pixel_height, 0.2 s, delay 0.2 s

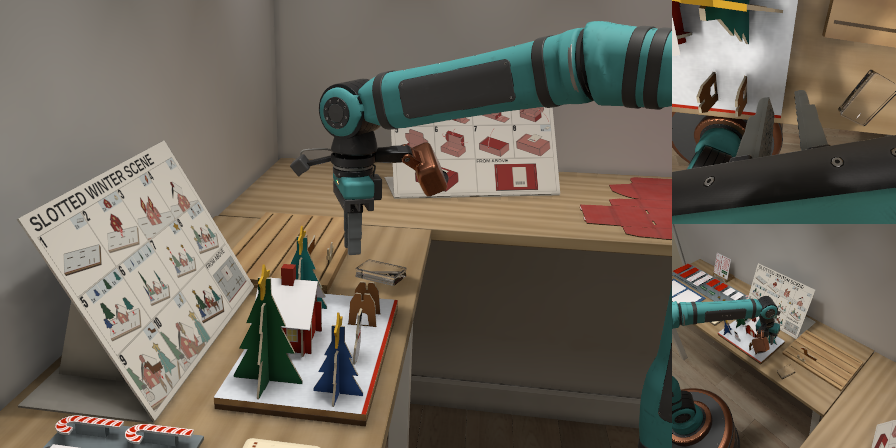R 27 433 1134, 0 100 0, -16 0 99, 22. Base. Camera 548, 0 33 94, 100 0 0

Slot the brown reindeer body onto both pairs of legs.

R338231114500459500500 B500500500
